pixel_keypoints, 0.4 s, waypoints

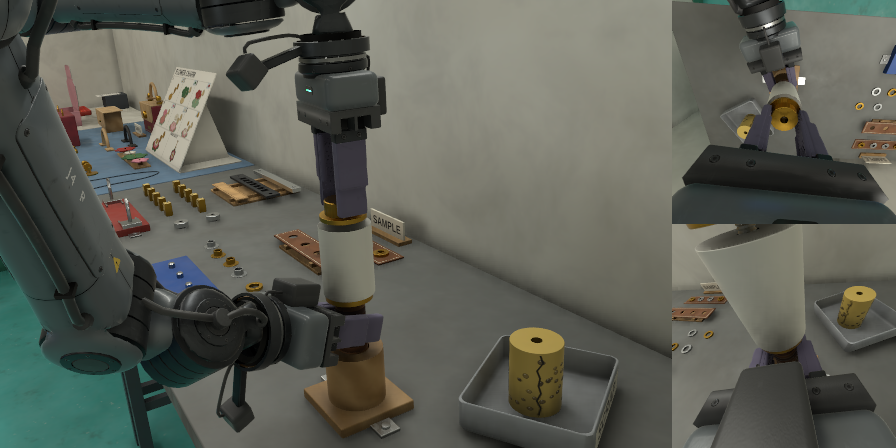R 21 105 671, 67 6 74, 72 17 -67, 34. L 7 -26 622, 7 94 33, -36 -28 89, 35. Base. Camera 417, -7 -94 -33

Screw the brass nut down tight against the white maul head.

R435656500504636495533653507 L496275501516450490495468511
